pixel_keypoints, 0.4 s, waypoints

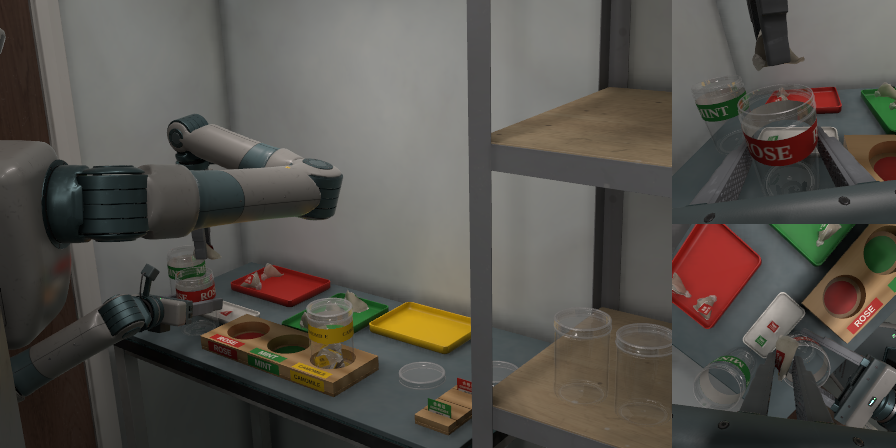R -284 57 2070, 7 94 34, -14 35 -93, 23. L -292 167 2084, 46 -4 89, 89 9 -45, 79. Base. Camera 871, -6 -95 -32

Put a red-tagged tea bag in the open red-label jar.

R349506497357581494353590496 L330624500380618502349610499 B500500500
